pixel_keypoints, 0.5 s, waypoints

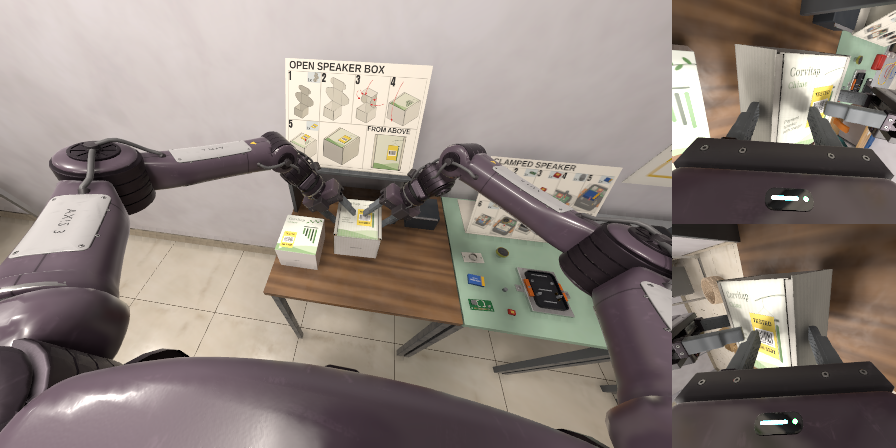R 122 -19 691, -59 43 68, 79 45 41, 63. L 20 -28 697, 60 54 59, 79 -30 -53, 64. Base. Head 10 52. Camera 746, 0 -61 -79

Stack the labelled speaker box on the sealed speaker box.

R542452476503474478522491476 L451441476489472480471485474 B500500500
